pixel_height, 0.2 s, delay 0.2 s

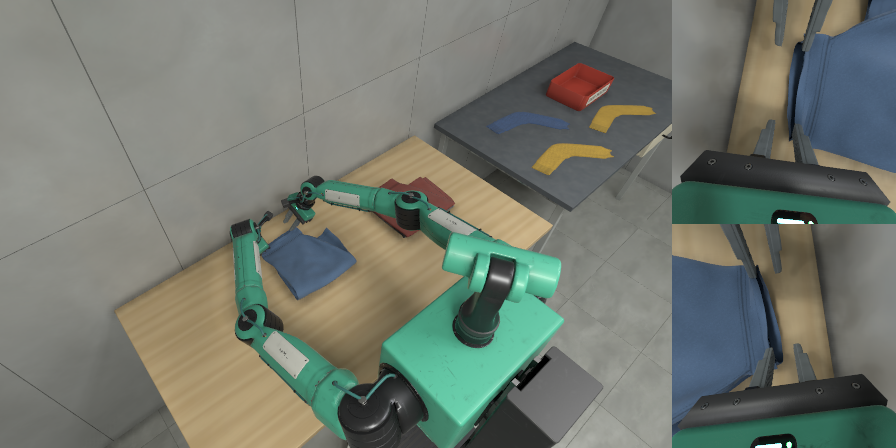R -192 1239 1070, -48 88 -4, -62 -31 72, 28. L -286 1242 979, 10 88 46, 62 31 -72, 26. Base. Camera 1287, -1 76 65, 100 1 0

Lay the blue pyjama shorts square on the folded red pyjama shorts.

R288217085500501499506 L260237082499499500508 B500500500
